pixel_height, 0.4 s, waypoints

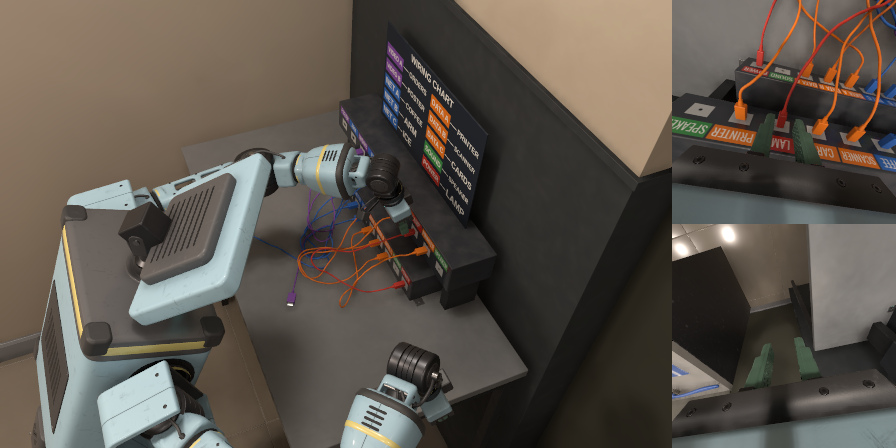R 206 1155 587, 32 94 14, -37 -1 93, 30. L 177 1199 1103, 29 95 12, -37 0 93, 26. Base. Camera 1388, 1 74 68, 100 -1 0

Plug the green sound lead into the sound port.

R436405234 L369218190500504500500 B500500500
